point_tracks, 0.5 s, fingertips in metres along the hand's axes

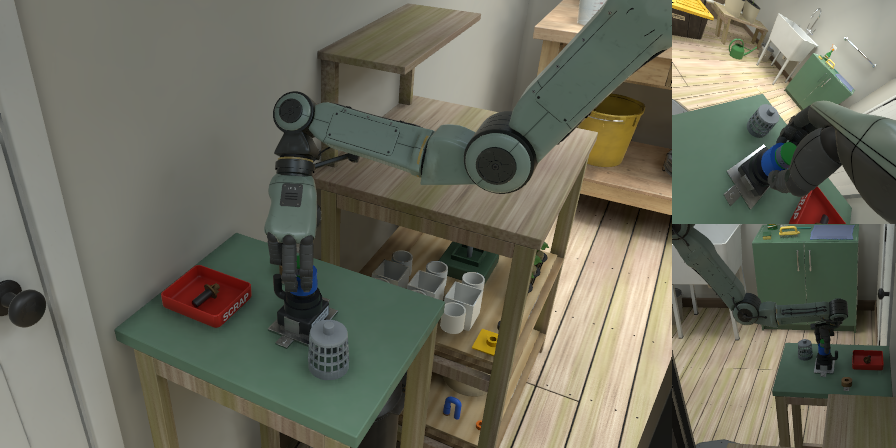R -57 82 1109, -1 84 54, -10 53 -84, 42, tips 19 23 149, 31 84 150, 8 84 150, -13 51 68. Camera 772, 1 -85 -53
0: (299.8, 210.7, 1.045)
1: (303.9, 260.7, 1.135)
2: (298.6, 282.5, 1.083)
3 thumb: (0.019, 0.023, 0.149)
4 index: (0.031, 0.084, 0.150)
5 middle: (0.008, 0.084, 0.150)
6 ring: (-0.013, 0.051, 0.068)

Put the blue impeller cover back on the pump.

0: (300.0, 215.6, 1.049)
1: (304.4, 267.7, 1.133)
2: (298.7, 284.3, 1.093)
3 thumb: (0.022, 0.050, 0.142)
4 index: (0.029, 0.070, 0.146)
5 middle: (0.007, 0.071, 0.145)
